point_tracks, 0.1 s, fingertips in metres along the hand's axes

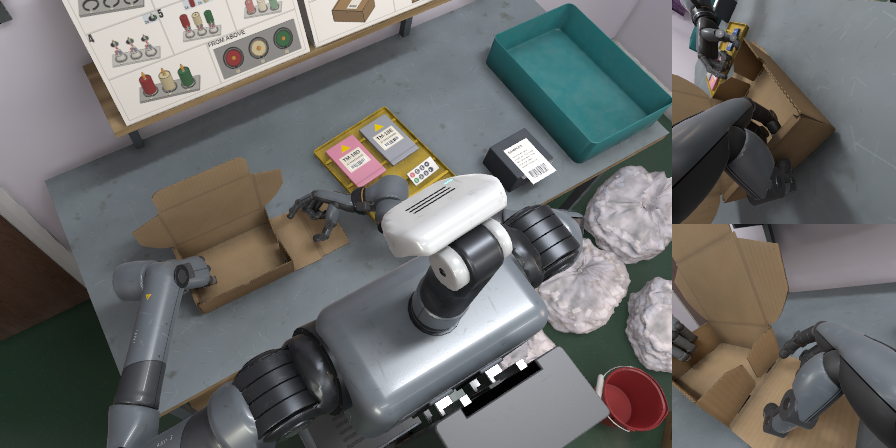R -70 5 1262, -61 73 31, -66 -68 32, 42, tips 17 9 119, 28 90 125, 6 44 75, -13 40 67. L -325 138 1211, -27 26 93, -88 33 -35, 4, tips 17 -32 108, 25 -55 106, 6 -49 68, -14 -43 56. Base. Camera 1189, 3 -44 -90
0: (336.3, 187.1, 1.225)
1: (313.8, 234.2, 1.252)
2: (297.0, 216.3, 1.272)
3 thumb: (0.017, 0.009, 0.119)
4 index: (0.028, 0.090, 0.125)
5 middle: (0.006, 0.044, 0.075)
6 ring: (-0.013, 0.040, 0.067)
10: (193.3, 274.6, 1.100)
11: (186.9, 285.8, 1.206)
12: (197.0, 281.9, 1.215)
13 thumb: (0.017, -0.032, 0.108)
14 index: (0.025, -0.055, 0.106)
15 middle: (0.006, -0.049, 0.068)
16 ring: (-0.014, -0.043, 0.056)
base: (0.000, 0.000, 0.000)

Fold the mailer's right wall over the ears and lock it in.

0: (333.7, 181.4, 1.221)
1: (318.7, 229.5, 1.260)
2: (301.8, 217.7, 1.270)
3 thumb: (0.017, 0.018, 0.108)
4 index: (0.027, 0.080, 0.112)
10: (193.3, 276.0, 1.103)
11: (187.8, 286.6, 1.211)
12: (196.3, 283.3, 1.218)
13 thumb: (0.019, -0.044, 0.103)
14 index: (0.025, -0.051, 0.104)
15 middle: (0.006, -0.048, 0.068)
